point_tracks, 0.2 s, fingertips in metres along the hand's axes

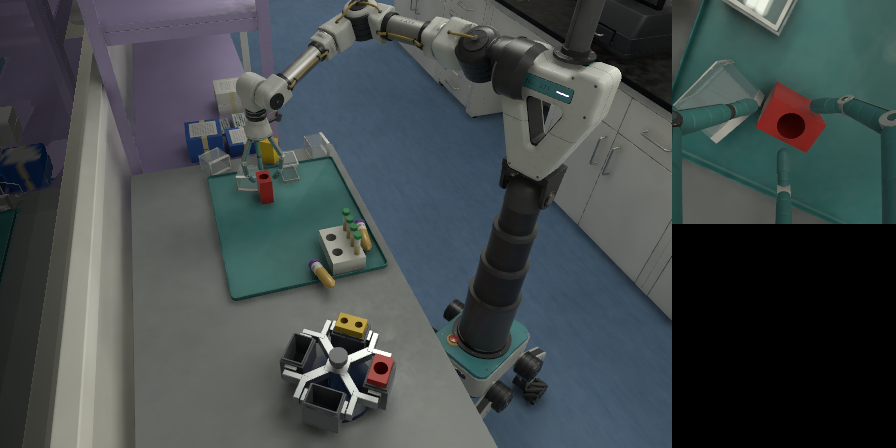R -229 -157 1618, -1 74 67, 30 64 -71, 61, tips 0 -37 200, 32 18 199, -32 18 199. Base. Camera 1054, 1 -75 -66
0: (258.4, 140.4, 1.538)
1: (259.4, 165.7, 1.647)
2: (264.5, 180.5, 1.589)
3 thumb: (0.000, -0.037, 0.200)
4 index: (0.032, 0.018, 0.199)
5 middle: (-0.032, 0.018, 0.199)
base: (0.000, 0.000, 0.000)

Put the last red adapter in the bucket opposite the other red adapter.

0: (259.0, 142.9, 1.544)
1: (259.9, 167.9, 1.653)
2: (265.0, 182.9, 1.595)
4 index: (0.032, 0.019, 0.199)
5 middle: (-0.033, 0.018, 0.199)
